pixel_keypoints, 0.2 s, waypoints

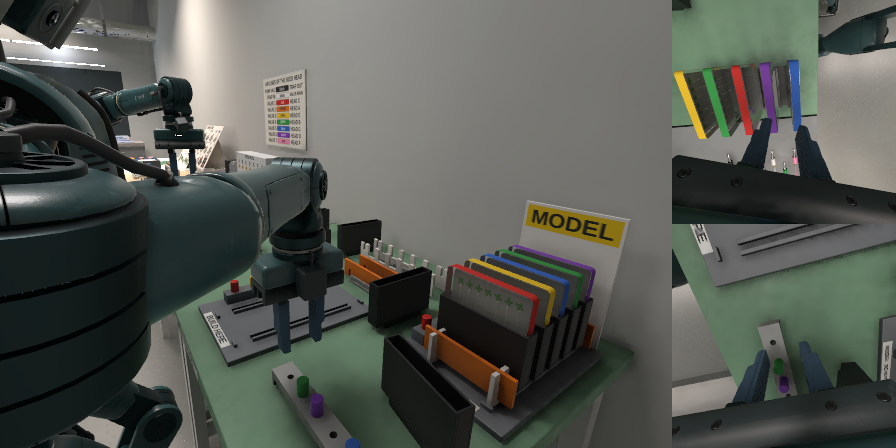R -49 152 462, -1 96 28, 84 -15 53, 36. L -390 -120 877, -2 96 28, -97 6 -26, 30. Base. Camera 358, 1 -96 -28

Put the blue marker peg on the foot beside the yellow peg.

R511620192485793206530757228 L344358500 B499500500
